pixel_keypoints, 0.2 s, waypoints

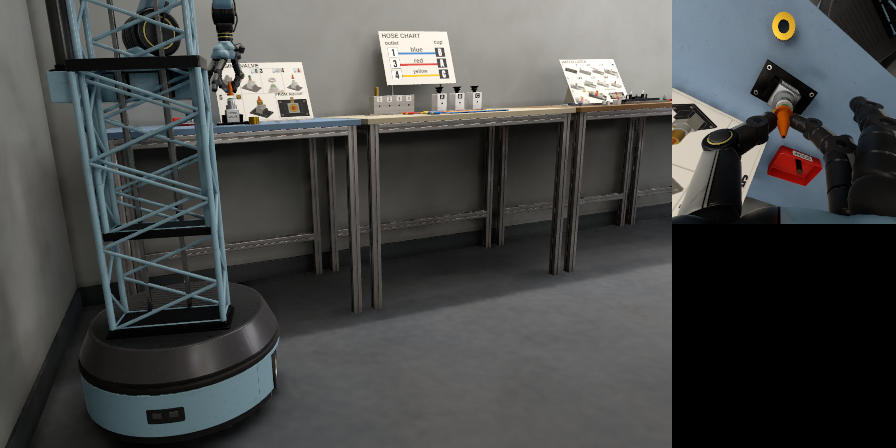R -430 -552 1979, 4 97 24, -66 20 -73, 13, tips 0 -20 175, 30 94 176, 0 16 178, -30 95 176. Base. Camera 922, -4 -97 -24

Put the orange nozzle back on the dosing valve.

R391254501396300499391300504t500508498i500500500m500487495r500500500 B499500500
